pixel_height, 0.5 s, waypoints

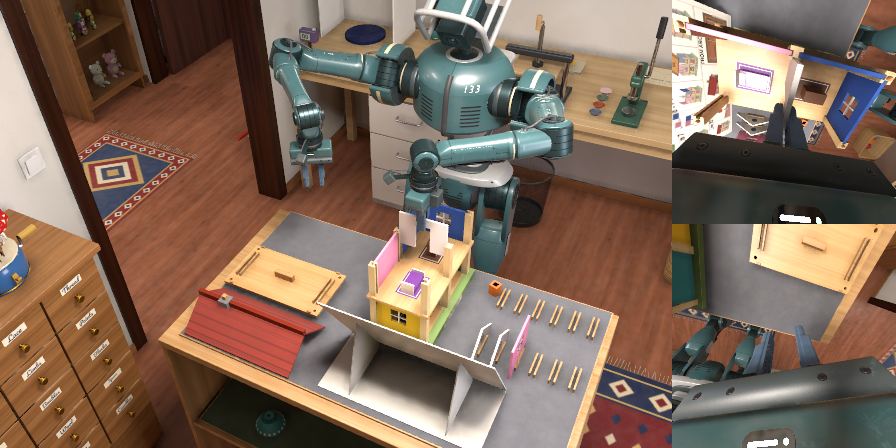R -133 1133 1515, 0 100 0, -100 0 0, 30. L 144 1123 1301, 0 100 0, 50 0 87, 5. Base. Camera 1419, -4 65 76, 100 6 0

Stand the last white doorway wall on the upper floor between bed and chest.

R313180286 L421242233500500500495 B500500500
